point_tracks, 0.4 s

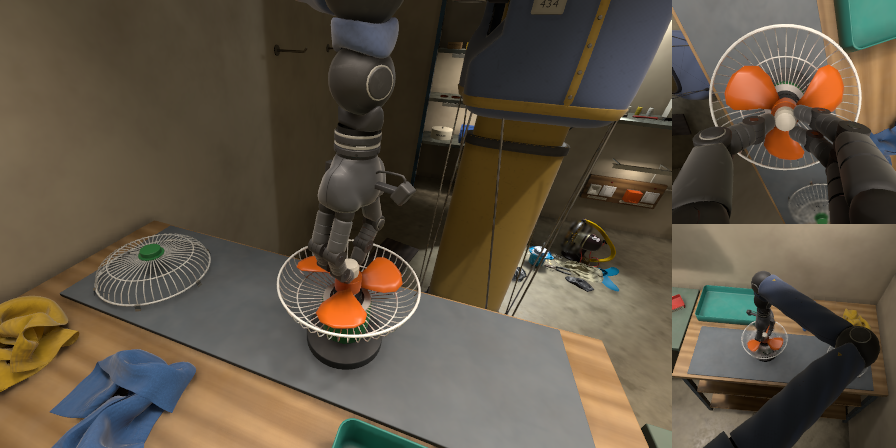R 21 57 497, -3 85 52, -66 37 -65, 20, tips 0 -23 176, 15 21 179, -15 18 177. Base. Camera 490, 4 -86 -51
0: (353.0, 190.7, 0.435)
1: (356.2, 253.6, 0.510)
2: (340.3, 264.7, 0.484)
3: (0.000, -0.023, 0.176)
4: (0.015, 0.021, 0.179)
5: (-0.015, 0.018, 0.177)
base: (0.000, 0.000, 0.000)

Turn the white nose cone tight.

0: (353.2, 191.2, 0.434)
1: (357.1, 252.4, 0.513)
2: (339.6, 266.8, 0.480)
3: (0.000, -0.026, 0.176)
4: (0.015, 0.026, 0.179)
5: (-0.015, 0.023, 0.177)
